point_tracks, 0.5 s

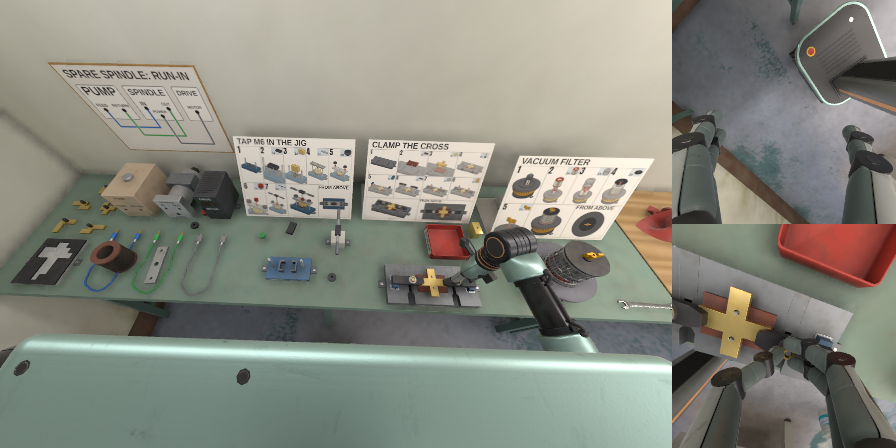R 377 172 685, 0 54 84, 94 -28 18, 0, tips 0 -8 146, 12 8 146, -12 11 146. L -328 420 654, 0 54 84, 75 56 -36, 126, tips 0 75 145, 12 -74 147, -12 -74 147. Base. Camera 1609, 0 -54 -84
0: (479.6, 263.8, 0.584)
1: (455.5, 280.2, 0.683)
2: (461.1, 278.0, 0.687)
3: (0.000, -0.008, 0.146)
4: (0.012, 0.008, 0.146)
5: (-0.012, 0.011, 0.146)
10: (202.0, 366.8, 0.553)
11: (237.3, 387.4, 0.627)
12: (209.0, 347.7, 0.680)
13: (0.000, 0.075, 0.145)
14: (0.012, -0.074, 0.147)
15: (-0.012, -0.074, 0.147)
base: (0.000, 0.000, 0.000)

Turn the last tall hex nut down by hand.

0: (479.9, 262.6, 0.586)
1: (455.3, 276.1, 0.690)
2: (461.6, 280.0, 0.683)
3: (0.000, 0.001, 0.142)
4: (0.012, 0.001, 0.144)
5: (-0.012, 0.002, 0.143)
10: (202.1, 366.8, 0.553)
11: (237.4, 387.4, 0.627)
12: (209.0, 347.7, 0.680)
